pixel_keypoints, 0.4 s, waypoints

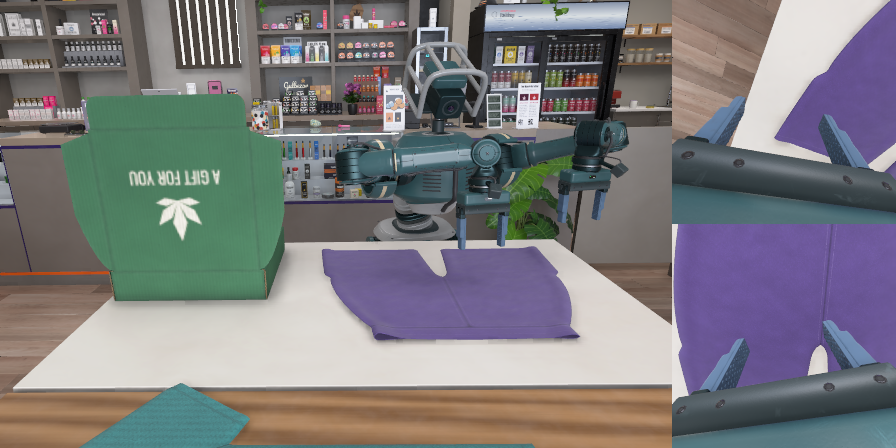R 341 43 1025, 3 98 20, -98 7 -18, 89. L 622 -20 1120, 2 95 30, -98 8 -17, 88. Base. Camera 472, -2 -95 -30

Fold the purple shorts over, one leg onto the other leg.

R673469442694550418654553427 L725428545702494550736492540 B500500500
